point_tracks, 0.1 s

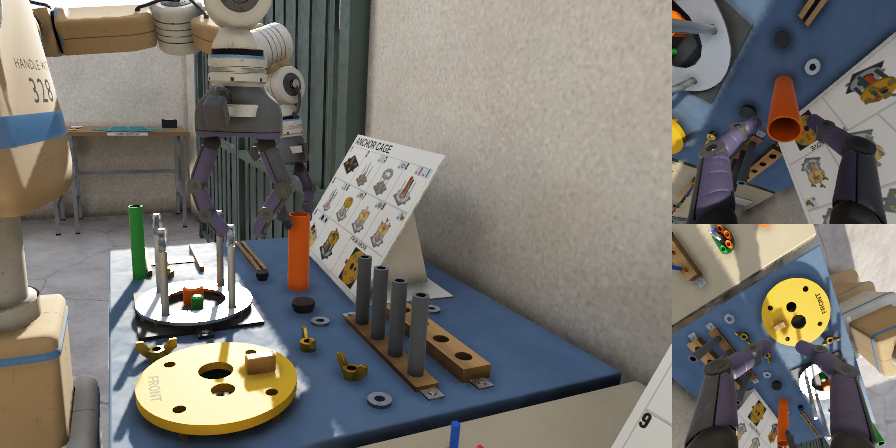R -106 0 592, -3 97 24, -99 -6 12, 26, tips 0 -22 146, 0 21 146. L -70 -13 993, 12 98 16, 44 -20 87, 53, tips 0 35 146, 0 -34 147. Base. Camera 367, 3 -97 -24
0: (237.6, 112.0, 0.564)
1: (259.7, 224.3, 0.589)
2: (219.0, 221.8, 0.595)
3: (0.000, -0.022, 0.146)
4: (0.000, 0.021, 0.146)
10: (288.0, 151.1, 0.974)
11: (306.5, 212.4, 1.025)
12: (286.6, 219.9, 0.962)
13: (0.000, 0.035, 0.146)
14: (0.000, -0.034, 0.147)
base: (0.000, 0.000, 0.000)

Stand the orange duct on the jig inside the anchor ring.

0: (237.4, 112.0, 0.563)
1: (259.6, 224.3, 0.589)
2: (218.9, 221.8, 0.595)
10: (287.8, 154.0, 0.975)
11: (306.4, 215.1, 1.026)
12: (286.7, 222.8, 0.963)
13: (0.000, 0.036, 0.146)
14: (0.000, -0.034, 0.146)
